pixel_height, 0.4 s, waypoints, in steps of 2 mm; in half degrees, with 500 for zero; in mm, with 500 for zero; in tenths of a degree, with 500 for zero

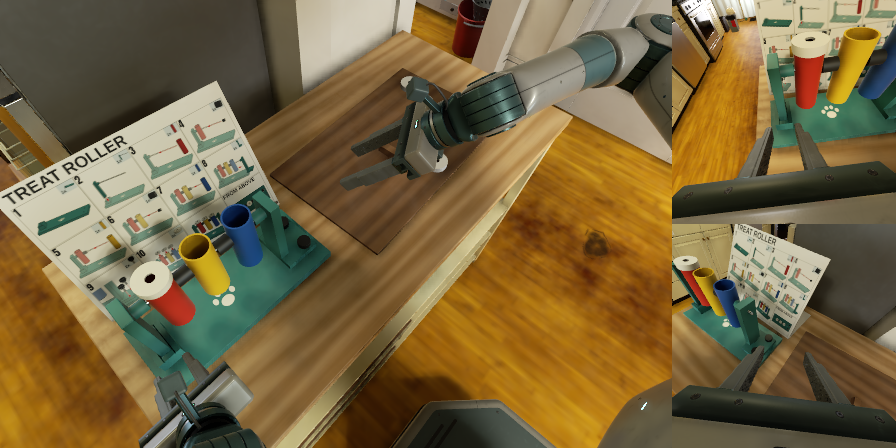R 35 547 477, -70 69 18, 25 0 97, 73. L -244 635 134, -53 67 51, 69 0 72, 40. Base. Camera 1623, 0 84 54, 100 0 0

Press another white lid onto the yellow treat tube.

R407154501500514500501 L176372494500500500500 B500500500
